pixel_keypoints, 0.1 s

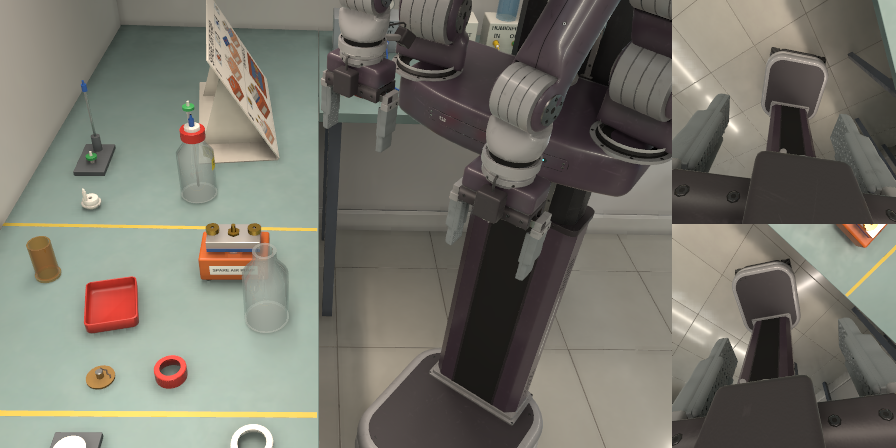R 32 -148 1032, -4 78 63, -78 -42 47, 94. L 202 34 868, -4 78 63, -78 -42 47, 94. Base. Camera 888, 4 -78 -63

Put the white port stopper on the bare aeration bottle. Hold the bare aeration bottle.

R524252500 L668425500614509500690566500 B486455571
